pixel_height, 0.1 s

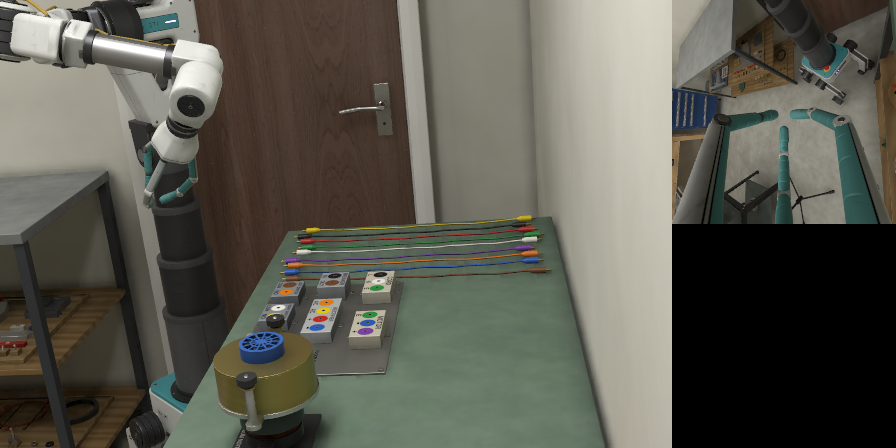R -400 461 1680, -46 73 50, 50 68 -54, 21, tips 0 -17 200, 15 9 200, -15 9 200. Base. Camera 664, -3 31 95, 99 11 0

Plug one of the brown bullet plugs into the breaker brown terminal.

R154195204500500500500t500500500i500500500m500500500 B503497509
